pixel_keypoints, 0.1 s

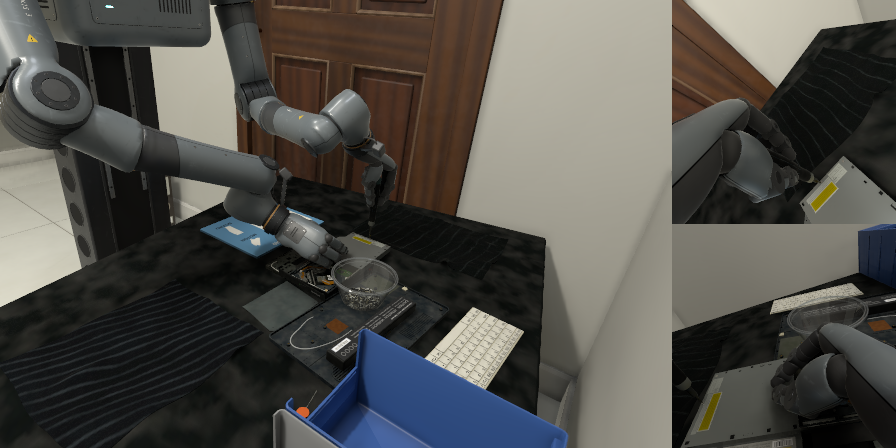R 6 57 861, 59 41 70, 58 39 -72, 0, tips 17 42 123, 24 54 125, 6 44 71, -13 41 63. L 88 -55 900, -10 87 47, -74 25 -63, 8, tips 16 -34 123, 24 -58 124, 6 -59 124, -14 -43 56. Base. Camera 960, 7 -90 -44

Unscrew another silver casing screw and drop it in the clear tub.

R465506500498535503505544497t499501500i500498500m500500500r500500500 L548383495535462504543460493t505464482i499518492m500519489r500500500 B500500500
